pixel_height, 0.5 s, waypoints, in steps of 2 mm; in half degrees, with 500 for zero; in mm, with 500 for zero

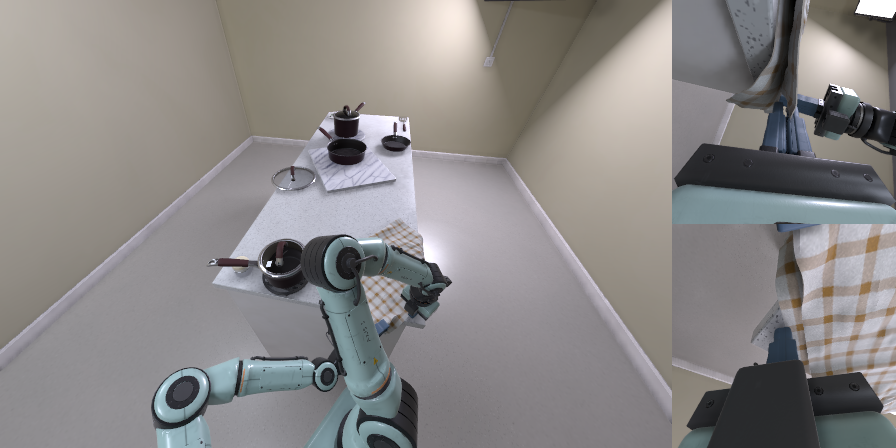R 251 709 323, 8 99 7, -61 0 80, 0. L 144 703 278, 80 14 58, 11 -99 8, 5. Camera 1623, 0 69 72, 100 0 0

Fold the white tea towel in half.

R412312456500500500500 L388329461500500500495
